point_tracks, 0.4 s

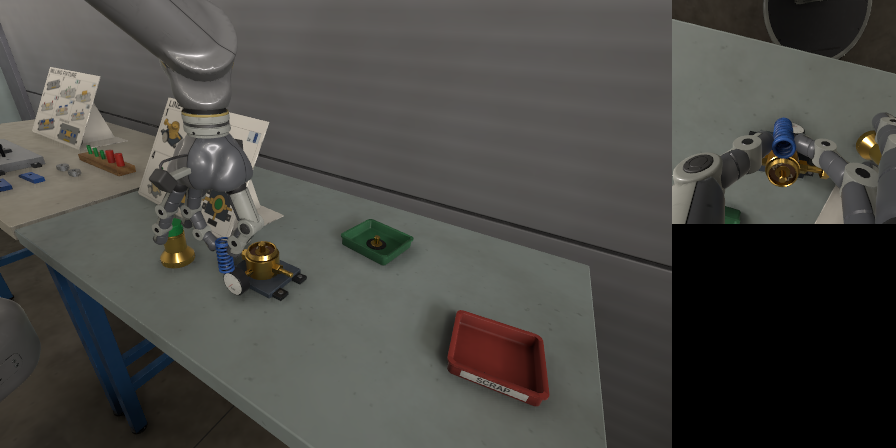R -184 28 536, -6 87 49, -92 -23 31, 20, tips 0 -23 175, 30 101 174, 0 20 177, -30 101 174. Base. Camera 441, 5 -87 -49
0: (212.3, 169.8, 0.478)
1: (231.7, 243.4, 0.530)
2: (211.6, 237.3, 0.542)
3: (0.000, -0.023, 0.175)
4: (0.030, 0.101, 0.174)
5: (0.000, 0.020, 0.177)
6: (-0.030, 0.101, 0.174)
base: (0.000, 0.000, 0.000)

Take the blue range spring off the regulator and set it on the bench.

0: (203.5, 214.7, 0.478)
1: (220.1, 282.5, 0.532)
2: (207.3, 278.2, 0.540)
3: (0.000, -0.012, 0.171)
4: (0.030, 0.099, 0.175)
5: (0.000, 0.004, 0.171)
6: (-0.030, 0.099, 0.175)
